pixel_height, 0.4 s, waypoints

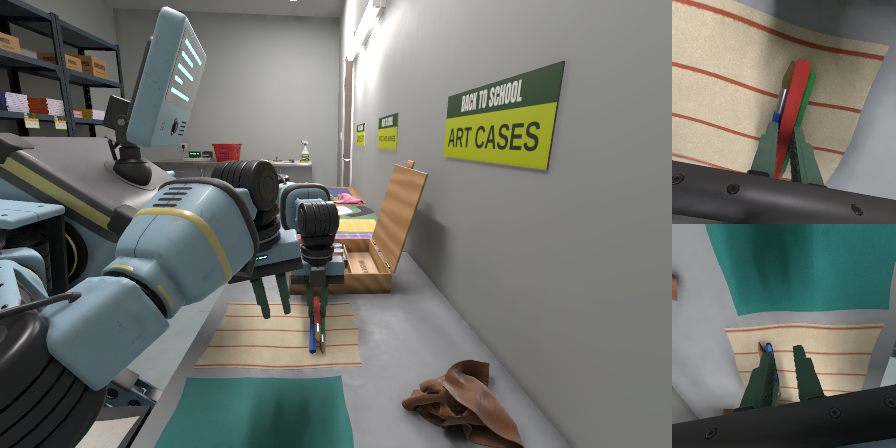R -93 265 518, 15 97 19, -97 18 -16, 22. L -35 365 699, 0 100 1, 100 0 8, 15. Base. Camera 398, 0 23 97, 100 -2 0

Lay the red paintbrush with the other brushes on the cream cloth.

L316313025500500500496 B500500500
